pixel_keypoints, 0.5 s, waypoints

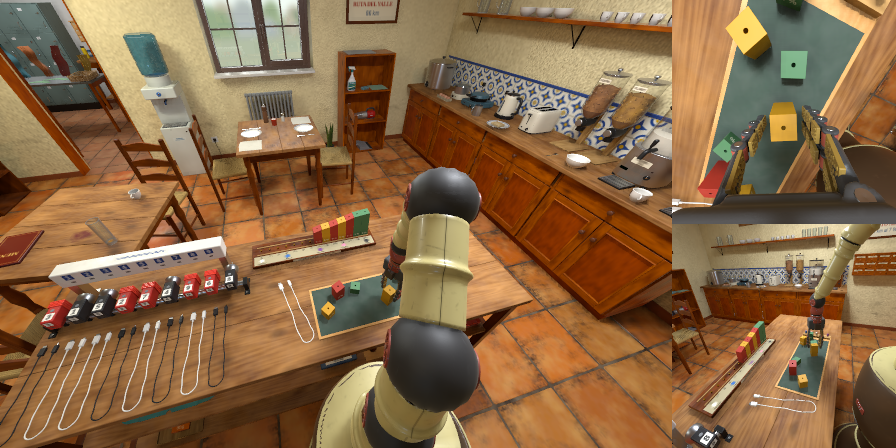R 222 266 977, 0 73 68, 64 52 -56, 58. Base. Camera 947, 0 -73 -68

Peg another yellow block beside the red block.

R558570502550592491557601514 B500500500
